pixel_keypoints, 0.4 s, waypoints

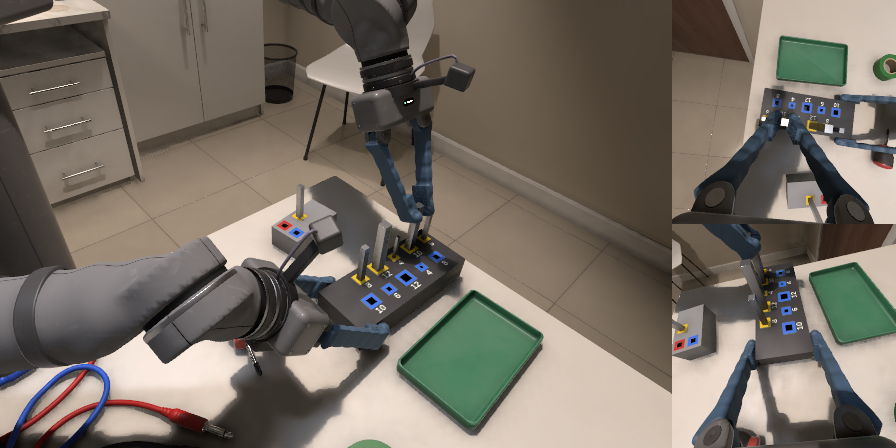R 14 107 562, 52 20 83, 66 52 -54, 80. L 106 -19 605, 25 92 31, -74 39 -55, 9. Camera 465, 7 -77 -64

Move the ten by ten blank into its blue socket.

R452621500488595496536664504 L567263416581418422591410416
